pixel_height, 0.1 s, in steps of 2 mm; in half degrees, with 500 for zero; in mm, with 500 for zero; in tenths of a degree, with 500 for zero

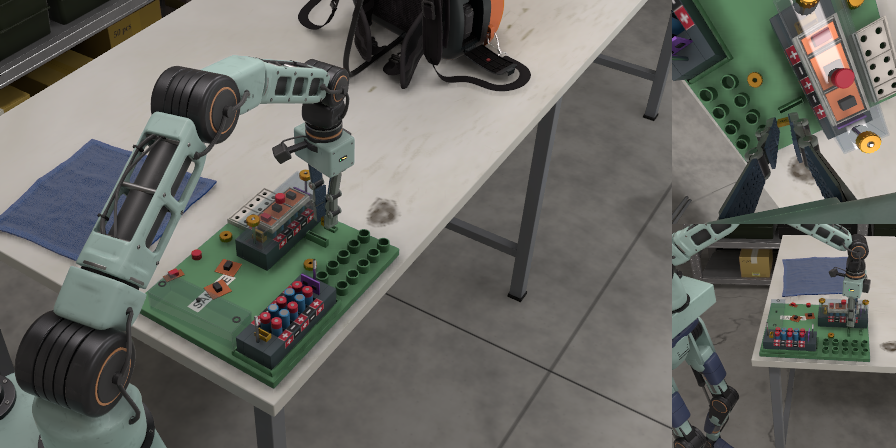R -21 1114 1302, 1 100 0, -67 0 74, 17. Base. Camera 2066, 0 66 75, 100 0 0

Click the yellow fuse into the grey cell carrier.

R318217490500496500492 B500500500
